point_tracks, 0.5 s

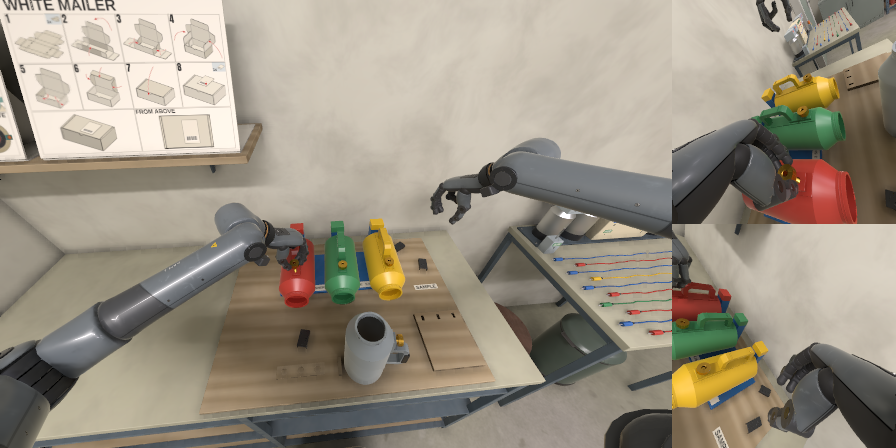R 297 -28 620, -1 75 66, -50 -57 65, 32, tips 17 23 124, 26 71 124, 6 71 125, -13 40 67. L -117 108 647, 0 75 66, -76 43 -49, 19, tips 17 -27 124, 25 -63 125, 6 -62 124, -14 -43 57. Base. Head -5 41. Camera 723, 0 -75 -66
0: (461.1, 173.1, 0.541)
1: (452.8, 218.2, 0.603)
2: (437.3, 207.8, 0.637)
3: (0.017, 0.023, 0.124)
4: (0.026, 0.071, 0.124)
5: (0.006, 0.071, 0.125)
6: (-0.013, 0.040, 0.067)
10: (287.9, 230.4, 0.567)
11: (287.7, 264.8, 0.637)
12: (299.3, 257.9, 0.656)
13: (0.017, -0.027, 0.124)
14: (0.025, -0.063, 0.125)
15: (0.006, -0.062, 0.124)
16: (-0.014, -0.043, 0.057)
base: (0.000, 0.000, 0.000)
head: (-0.086, 0.721)

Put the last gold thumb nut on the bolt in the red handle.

0: (461.2, 173.0, 0.540)
1: (452.8, 218.1, 0.603)
2: (437.4, 207.7, 0.636)
3: (0.018, 0.022, 0.123)
10: (288.2, 232.2, 0.571)
11: (290.3, 264.8, 0.645)
12: (297.3, 260.6, 0.656)
13: (0.017, -0.034, 0.122)
14: (0.025, -0.060, 0.124)
15: (0.006, -0.058, 0.123)
16: (-0.013, -0.042, 0.057)
head: (-0.085, 0.721)
